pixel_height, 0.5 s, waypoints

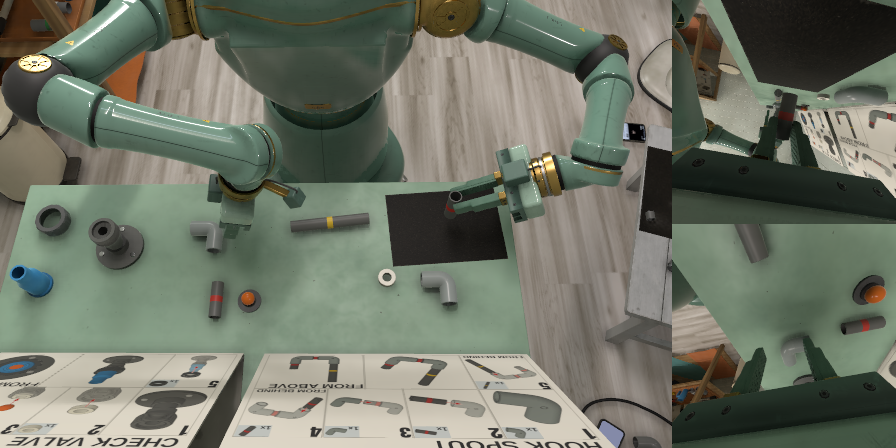R -204 806 381, -31 95 0, 1 0 -100, 52. L 179 782 395, -91 42 -8, 6 -5 -100, 19. Base. Camera 867, -3 91 41, 100 3 0

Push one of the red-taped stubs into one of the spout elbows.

R196218058499501513500 L459199085500500500481 B500500500
